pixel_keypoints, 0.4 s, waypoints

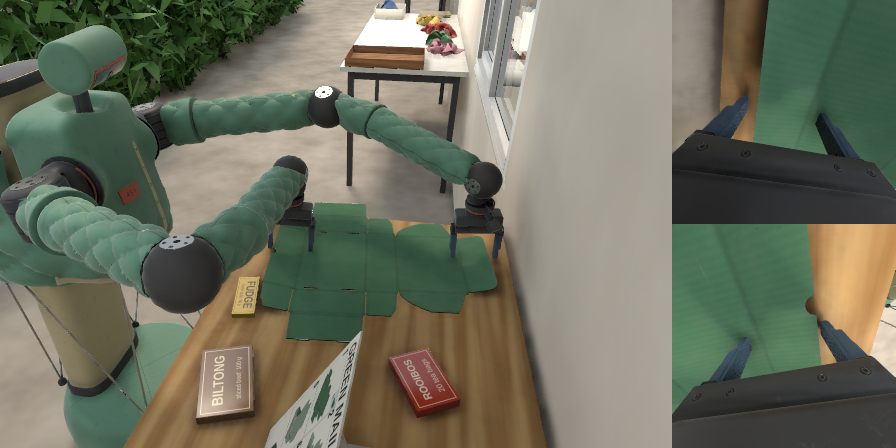R -120 54 1297, -4 84 54, -100 -8 4, 96. L 354 74 1264, 5 85 53, -100 0 10, 95. Base. Camera 753, 0 -85 -53

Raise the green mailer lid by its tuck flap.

R452472503474533502433530503 L643485501611543501660546502 B500500500
